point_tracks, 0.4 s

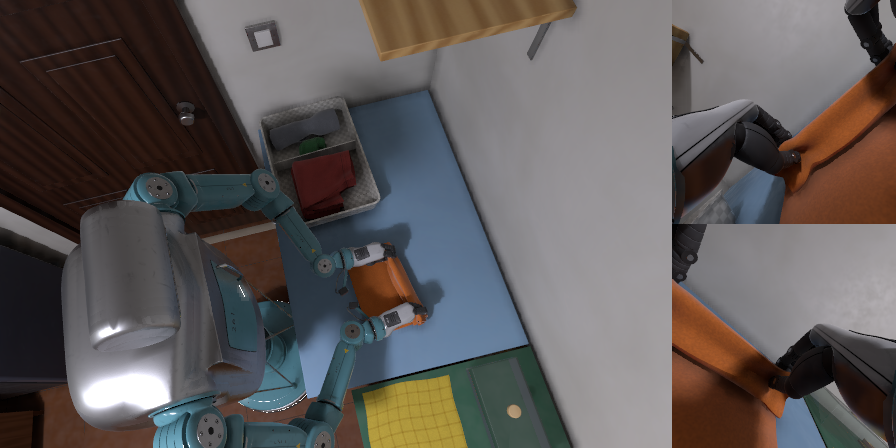R 239 249 1169, 69 6 73, 65 -49 -58, 5, tips 16 31 124, 22 51 126, 4 52 126. L 167 94 1237, 68 7 73, -66 48 57, 4, tips 18 -32 124, 23 -53 126, 8 -50 127. Base. Camera 2044, -7 -37 -93
0: (393.5, 313.3, 1.082)
1: (414.2, 310.6, 1.176)
2: (420.9, 307.4, 1.161)
3: (0.016, 0.031, 0.124)
4: (0.022, 0.051, 0.126)
5: (0.004, 0.052, 0.126)
10: (365.0, 253.3, 1.150)
11: (386.6, 255.5, 1.244)
12: (392.5, 251.9, 1.230)
13: (0.018, -0.032, 0.124)
14: (0.023, -0.053, 0.126)
15: (0.008, -0.050, 0.127)
base: (0.000, 0.000, 0.000)

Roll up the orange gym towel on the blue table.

0: (387.5, 316.8, 1.097)
1: (416.0, 310.3, 1.173)
2: (420.4, 308.0, 1.159)
3: (0.018, 0.060, 0.113)
4: (0.018, 0.029, 0.116)
5: (0.005, 0.042, 0.120)
10: (359.3, 256.8, 1.166)
11: (388.0, 254.5, 1.243)
12: (391.9, 251.6, 1.228)
13: (0.018, -0.060, 0.113)
14: (0.019, -0.034, 0.117)
15: (0.005, -0.039, 0.120)
